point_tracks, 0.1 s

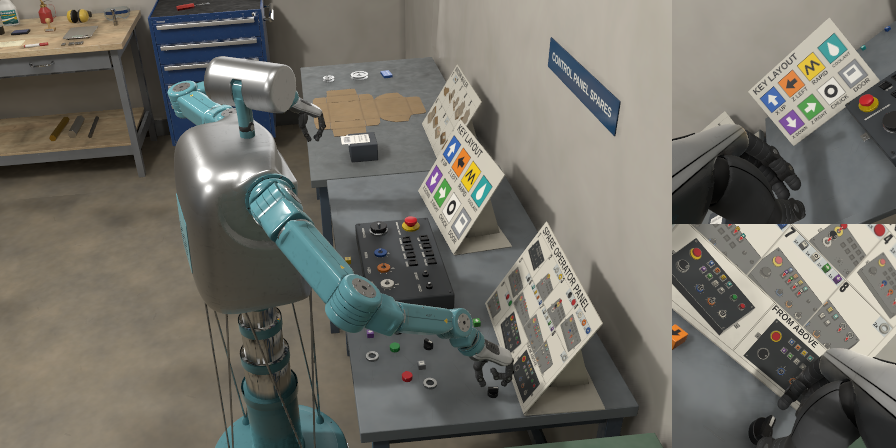R 379 379 1746, 6 85 53, 100 -3 -6, 21, tips 15 22 124, 15 72 125, 6 43 74. L -75 -279 2329, 6 84 53, -95 22 -24, 8, tips 15 -35 125, 24 -58 125, 6 -59 126. Base. Camera 1304, -6 -85 -53
0: (495.6, 342.7, 1.683)
1: (484.1, 380.9, 1.748)
2: (501.2, 380.6, 1.745)
3: (0.015, 0.022, 0.124)
4: (0.015, 0.072, 0.125)
5: (0.006, 0.043, 0.074)
10: (308.7, 100.9, 2.266)
11: (307.5, 136.7, 2.326)
12: (315.9, 135.0, 2.333)
13: (0.015, -0.035, 0.125)
14: (0.024, -0.058, 0.125)
15: (0.006, -0.059, 0.126)
base: (0.000, 0.000, 0.000)

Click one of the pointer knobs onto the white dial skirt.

0: (495.2, 347.0, 1.690)
1: (483.9, 384.8, 1.754)
2: (500.9, 384.6, 1.752)
10: (308.7, 100.9, 2.266)
11: (307.5, 136.7, 2.326)
12: (316.0, 135.0, 2.333)
13: (0.015, -0.035, 0.124)
14: (0.024, -0.059, 0.126)
